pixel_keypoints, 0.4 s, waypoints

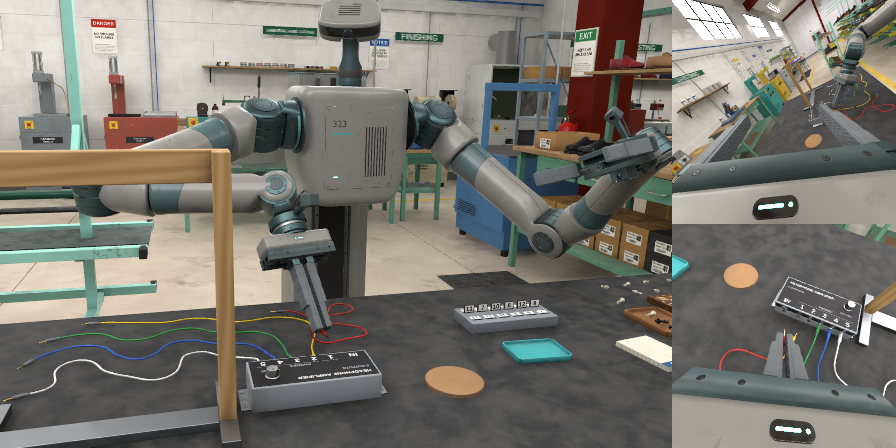R -26 168 955, 32 87 -37, -86 10 -50, 6. L 409 -98 972, -82 19 -54, -51 22 83, 128. Camera 439, 2 -97 -23

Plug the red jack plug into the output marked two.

R459577473474678459462680467 L773401500700432500774393500
